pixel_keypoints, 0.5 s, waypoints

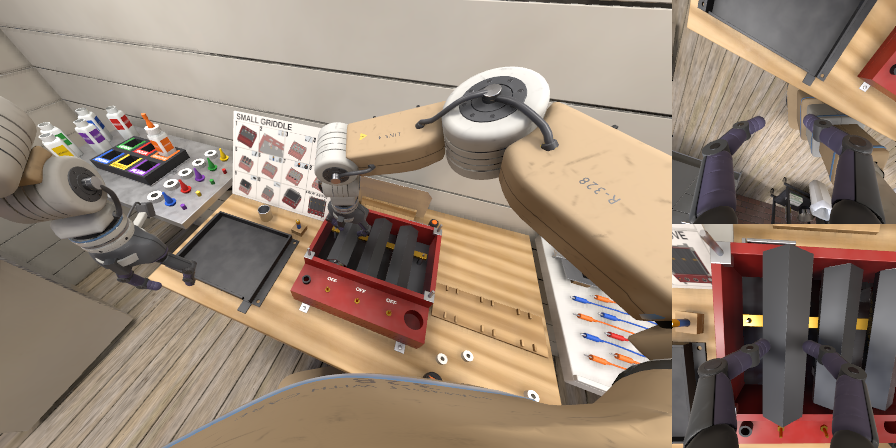R 38 17 635, 12 43 90, 93 28 -25, 37, tips 0 -24 144, 0 30 146. L -315 112 429, 0 64 77, 99 -12 10, 44, tips 0 31 146, 0 -30 147. Base. Camera 1456, 0 -64 -77

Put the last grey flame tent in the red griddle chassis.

R509482518505508512519515518t500533484i500450472 L291534500352582500320588501t500500500i500499500 B500500500
